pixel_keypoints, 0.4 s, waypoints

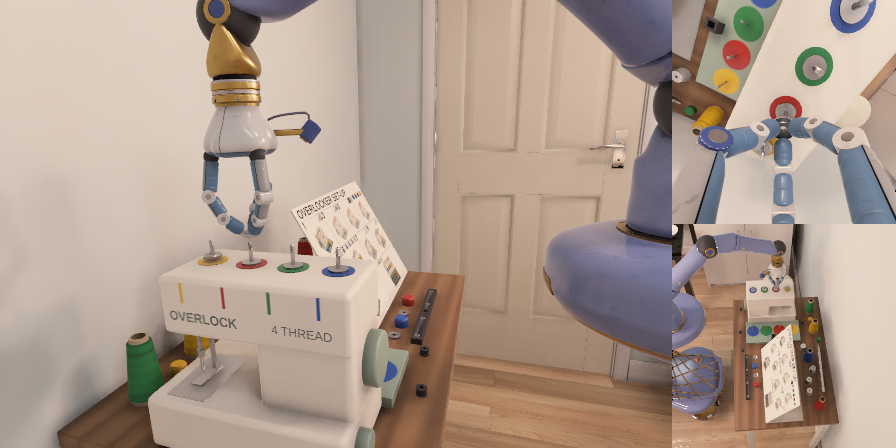R -116 -1 545, 4 97 23, -34 23 -91, 11, tips 0 -13 145, 12 6 145, -12 6 145. Base. Camera 414, -4 -97 -23

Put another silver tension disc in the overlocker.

R401365497414501488406506506t500504498i492496496m508496496 B500500500
